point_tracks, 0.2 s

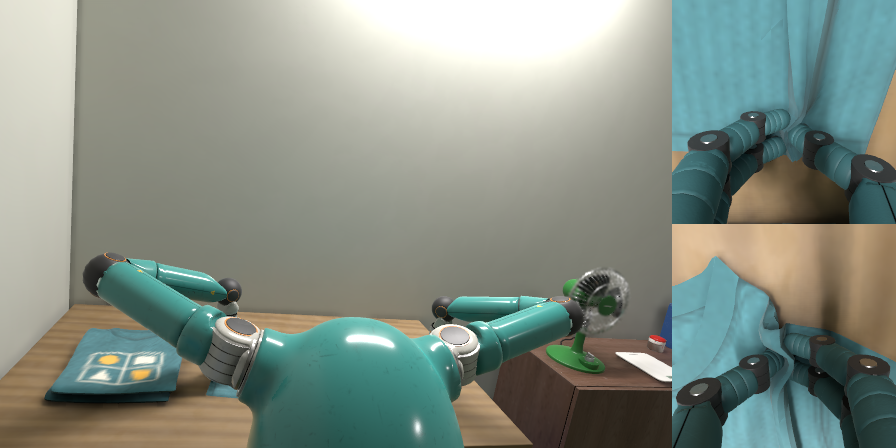R 276 470 1261, -14 97 18, 15 20 -97, 0, tips 0 -8 145, 12 8 146, -12 7 146. L -313 405 1157, -13 98 17, 15 19 -97, 0, tips 0 12 146, 12 -4 147, -12 -5 146. Base. Camera 669, 14 -97 -18
0: (436.3, 345.0, 1.239)
1: (427.6, 380.7, 1.271)
2: (430.1, 384.5, 1.251)
3: (0.000, -0.008, 0.145)
4: (0.012, 0.008, 0.146)
5: (-0.012, 0.007, 0.146)
10: (223.1, 331.4, 1.137)
11: (218.9, 374.9, 1.148)
12: (219.7, 371.0, 1.167)
13: (0.000, 0.012, 0.146)
14: (0.012, -0.004, 0.147)
15: (-0.012, -0.005, 0.146)
base: (0.000, 0.000, 0.000)

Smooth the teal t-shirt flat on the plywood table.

0: (436.6, 341.6, 1.241)
1: (427.9, 377.3, 1.273)
2: (430.4, 381.0, 1.253)
3: (0.000, 0.014, 0.133)
4: (0.012, -0.009, 0.138)
5: (-0.012, -0.009, 0.138)
10: (223.1, 327.8, 1.138)
11: (218.8, 371.3, 1.149)
12: (219.7, 367.4, 1.168)
13: (0.000, -0.012, 0.133)
14: (0.012, 0.014, 0.137)
15: (-0.012, 0.012, 0.137)
